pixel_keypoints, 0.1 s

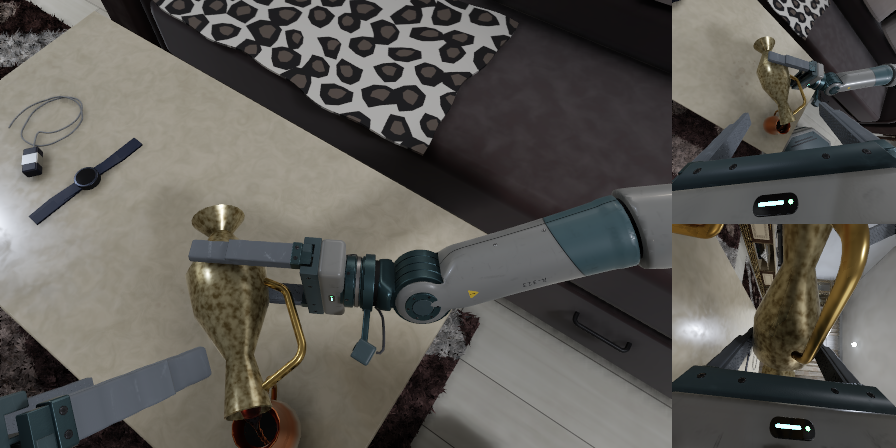R -153 59 576, -100 -6 8, -3 -51 -86, 100. L -171 132 384, 42 -1 91, 86 -31 -40, 128. Camera 1206, -2 -45 -89

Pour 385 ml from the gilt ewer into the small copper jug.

R472578497388594490365538506 L139831499
